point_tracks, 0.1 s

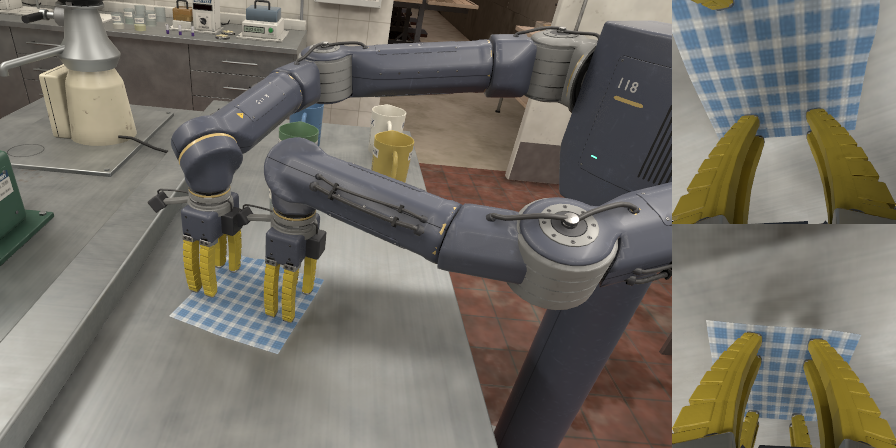R -211 92 811, -8 85 52, 34 -47 82, 53. L -76 127 776, -9 85 53, 34 -47 81, 54. Camera 542, 9 -85 -53
0: (210.6, 217.2, 0.748)
1: (202.6, 288.1, 0.781)
2: (225.6, 264.4, 0.841)
10: (292.2, 239.8, 0.712)
11: (298.2, 286.2, 0.806)
12: (279.7, 313.0, 0.746)

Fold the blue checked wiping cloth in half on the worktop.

0: (210.2, 217.5, 0.749)
1: (202.3, 288.2, 0.782)
2: (225.0, 264.8, 0.841)
10: (292.2, 240.9, 0.713)
11: (298.1, 287.3, 0.806)
12: (279.8, 313.8, 0.747)
